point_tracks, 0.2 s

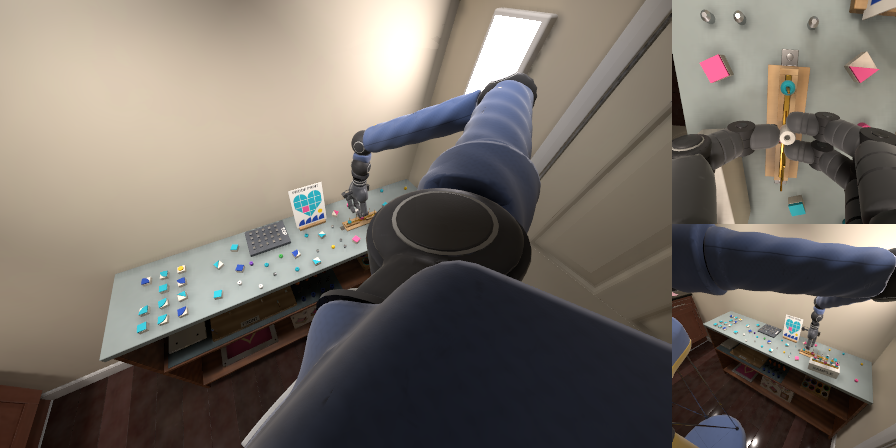R 102 -56 1113, 1 67 74, -44 -67 61, 4, tips 0 -15 158, 15 11 160, -15 11 160. Base. Head -58 48. Camera 878, 0 -66 -75
0: (357.6, 192.3, 1.024)
1: (357.3, 212.9, 1.106)
2: (354.9, 209.8, 1.120)
3: (0.000, -0.015, 0.158)
4: (0.015, 0.011, 0.160)
5: (-0.015, 0.011, 0.160)
base: (0.000, 0.000, 0.000)
head: (-1.021, 0.837)

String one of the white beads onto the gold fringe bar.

0: (357.2, 195.6, 1.038)
1: (356.7, 215.5, 1.121)
2: (354.7, 212.8, 1.134)
3: (0.000, -0.013, 0.158)
4: (0.015, 0.010, 0.159)
5: (-0.015, 0.010, 0.159)
